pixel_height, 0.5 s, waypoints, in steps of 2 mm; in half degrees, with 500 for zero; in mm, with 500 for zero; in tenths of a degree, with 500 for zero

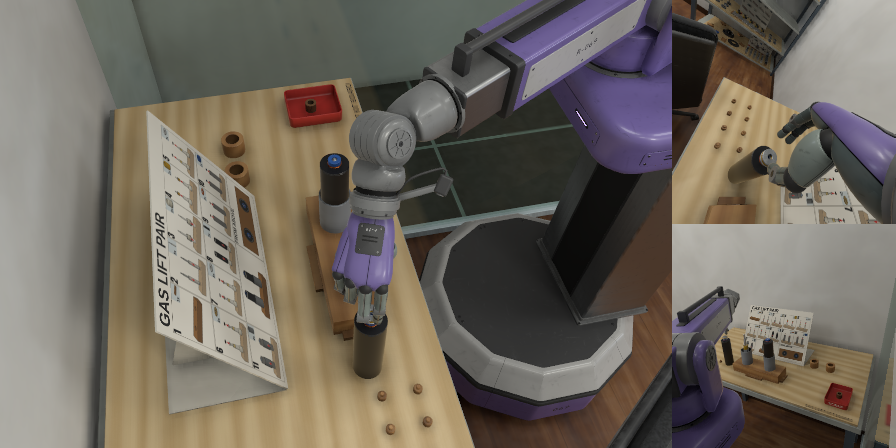R 49 745 440, 0 100 -2, -18 -2 -98, 40, tips 15 20 121, 24 75 123, 6 75 123, -8 31 78, -18 32 70. Base. Camera 1709, 0 79 61, 100 1 0

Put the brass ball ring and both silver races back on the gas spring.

R372309466500500500499t500501500i500500501m500499500r499500500l500500501 B500500500
